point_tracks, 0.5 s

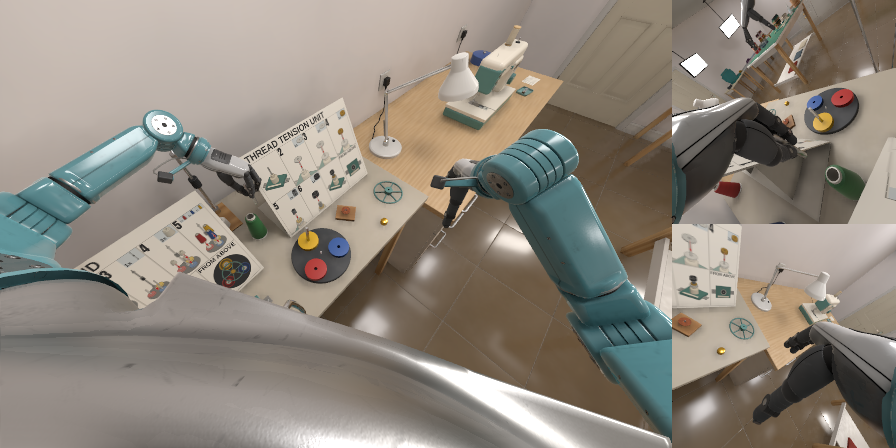R 247 -51 493, 0 54 84, 30 -81 51, 96, tips 15 -12 123, 21 106 124, 4 106 125. L -242 -89 621, 11 53 84, -99 9 8, 1, tips 15 -38 125, 24 -54 126, 6 -55 125. Base. Head 17 58. Camera 1532, 0 -54 -84
0: (476.2, 157.0, 0.392)
1: (446.1, 220.9, 0.463)
2: (448.3, 181.1, 0.523)
3: (0.015, -0.012, 0.123)
4: (0.021, 0.106, 0.124)
5: (0.004, 0.106, 0.125)
10: (225.0, 157.5, 0.520)
11: (244.3, 191.3, 0.622)
12: (251.4, 190.6, 0.621)
13: (0.015, -0.038, 0.125)
14: (0.024, -0.054, 0.126)
15: (0.006, -0.055, 0.125)
base: (0.000, 0.000, 0.000)
head: (0.303, 1.004)

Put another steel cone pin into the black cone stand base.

0: (476.3, 156.9, 0.392)
1: (446.2, 220.8, 0.463)
2: (448.3, 181.1, 0.523)
10: (273.3, 168.1, 0.499)
11: (285.5, 201.3, 0.601)
12: (292.9, 200.7, 0.599)
13: (0.016, -0.043, 0.123)
14: (0.023, -0.051, 0.124)
15: (0.006, -0.052, 0.124)
